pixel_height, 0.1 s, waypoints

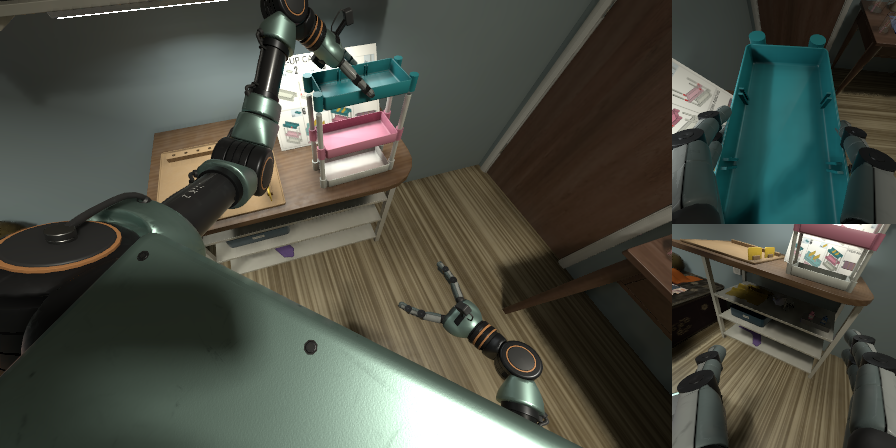R 233 641 190, -54 35 76, 74 -23 63, 126, tips 0 -75 146, 12 74 147, -12 74 147. L 59 346 652, 68 70 24, 34 0 -94, 114, tips 0 66 147, 12 -65 148, -12 -65 147. Base. Camera 677, 0 86 52, 100 0 0

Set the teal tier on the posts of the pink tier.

R422286036500500500500 L357079327500500500485t500464502i500529502m500528503 B500500500
